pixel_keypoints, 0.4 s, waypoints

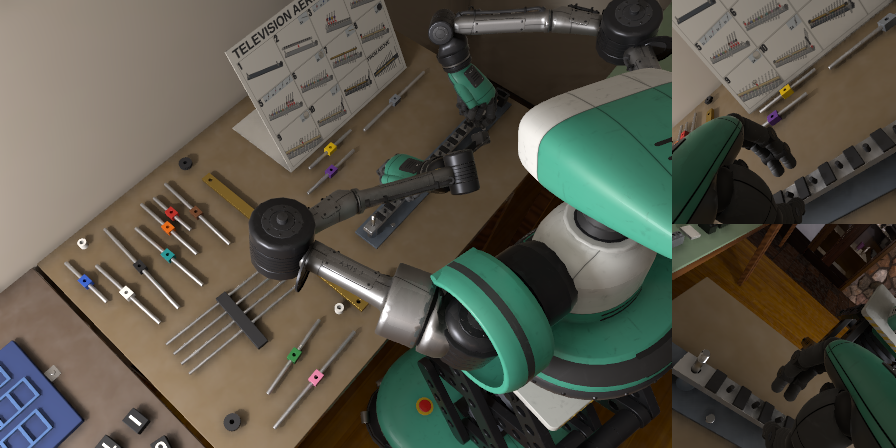R 300 -240 1227, 1 50 86, 76 55 -34, 28, tips 15 25 124, 24 68 125, 6 68 125, -10 40 66, -22 39 59. L 132 -70 1133, -4 45 89, 76 59 -27, 28, tips 15 -26 124, 24 -69 126, 7 -69 125, -10 -40 65, -21 -39 59. Base. Camera 1835, 0 -48 -87

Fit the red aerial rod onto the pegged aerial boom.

R649260475629316476645330478t500500500i500500500m500500500r500501500l501500499 L561383472563447473542424475t500500500i500500500m500500500r500500501l501500501
